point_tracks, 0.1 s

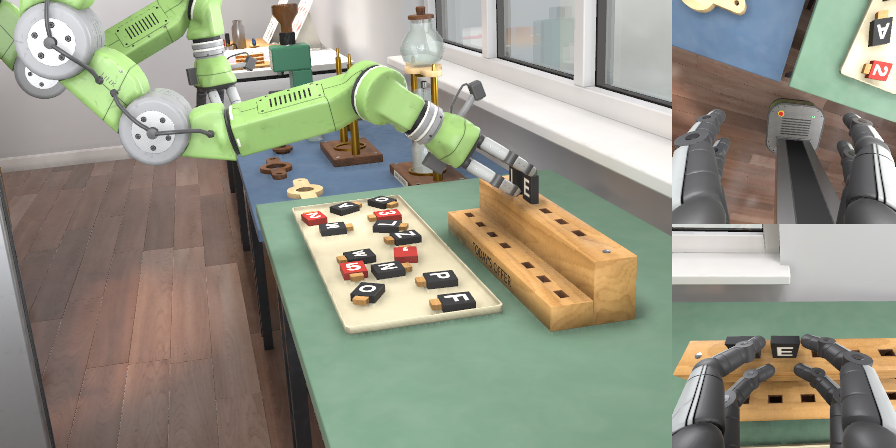R 266 -71 1249, 85 46 26, 16 26 -95, 38, tips 18 -28 147, 18 27 147, -18 19 145, -18 -19 145. L -216 -174 1621, 15 95 28, 45 19 -87, 126, tips 18 74 147, 18 -74 147, -18 -74 147, -18 74 147. Base. Camera 460, -8 -95 -31
0: (448.2, 136.5, 1.218)
1: (506.8, 171.6, 1.277)
2: (521.0, 179.5, 1.222)
3: (0.018, -0.028, 0.147)
4: (0.018, 0.027, 0.147)
5: (-0.018, 0.019, 0.145)
6: (-0.018, -0.019, 0.145)
10: (211.6, 70.9, 1.588)
11: (236.3, 136.6, 1.558)
12: (211.2, 129.4, 1.685)
13: (0.018, 0.074, 0.147)
14: (0.018, -0.074, 0.147)
15: (-0.018, -0.074, 0.147)
16: (-0.018, 0.074, 0.147)
base: (0.000, 0.000, 0.000)

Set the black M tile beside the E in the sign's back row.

0: (435.8, 131.5, 1.223)
1: (492.2, 170.8, 1.283)
2: (509.8, 171.9, 1.226)
3: (0.018, -0.029, 0.147)
4: (0.018, 0.028, 0.147)
5: (-0.018, 0.026, 0.147)
6: (-0.018, -0.026, 0.147)
10: (211.4, 70.9, 1.588)
11: (236.0, 136.6, 1.558)
12: (211.0, 129.4, 1.685)
